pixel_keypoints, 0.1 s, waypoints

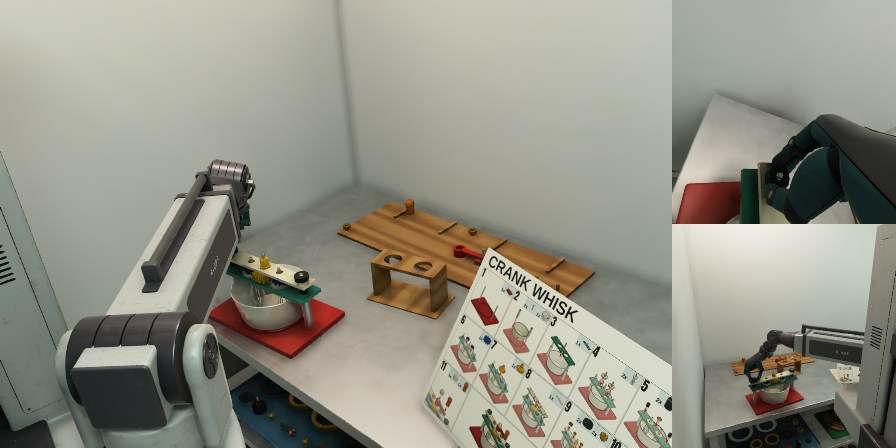R -227 49 1446, 10 88 46, -28 -42 87, 20, tips 17 27 122, 24 62 123, 7 63 123, -8 29 65, -17 31 56. Base. Camera 1701, -11 -88 -47

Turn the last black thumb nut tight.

R388456503399534507397526498t500534484i497483495m497482492r500500498l500500501 B500500500
